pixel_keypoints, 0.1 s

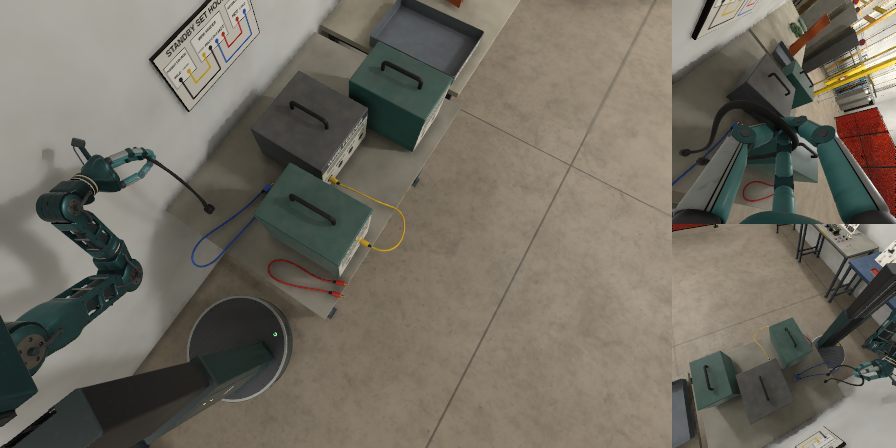R -509 -183 906, 67 -52 53, 74 38 -56, 0, tips 0 -6 154, 6 3 154, -5 3 155. Base. Camera 2102, -3 -29 -96

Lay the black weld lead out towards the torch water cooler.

R259422464299378470309387432t500533476i463479464m539478461 B500500500
